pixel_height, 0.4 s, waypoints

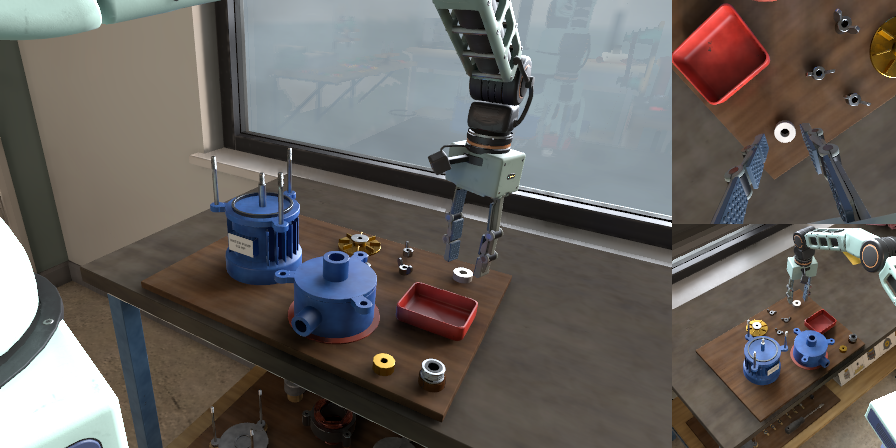R 229 367 676, 0 100 1, -59 -1 80, 50. Base. Camera 423, 2 42 91, 100 -4 0

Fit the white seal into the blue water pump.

R464263040500499499500 B500500500
